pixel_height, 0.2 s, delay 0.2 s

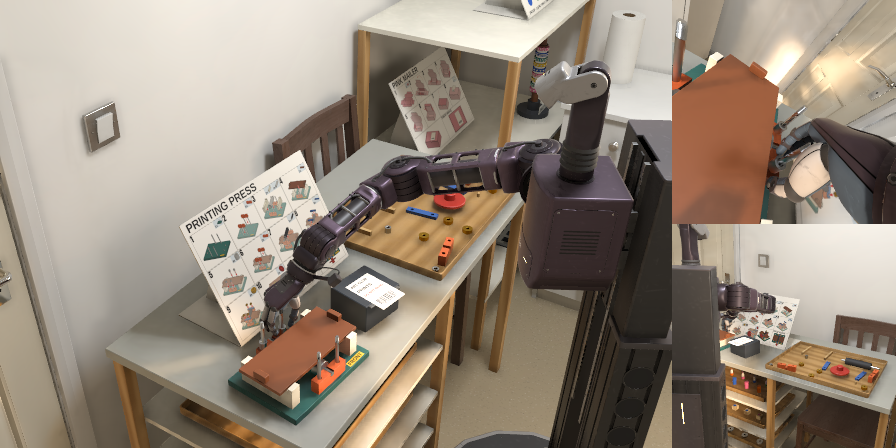R -112 1092 1259, -2 100 -2, -84 -3 -54, 28, tips 12 20 104, 20 60 105, 6 60 105, -9 35 50, -18 34 46. Base. Camera 1153, 0 55 84, 100 0 0

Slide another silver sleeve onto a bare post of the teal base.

R281318079500500500501t501499500i500499500m500500500r500498505l501500503 B500500500
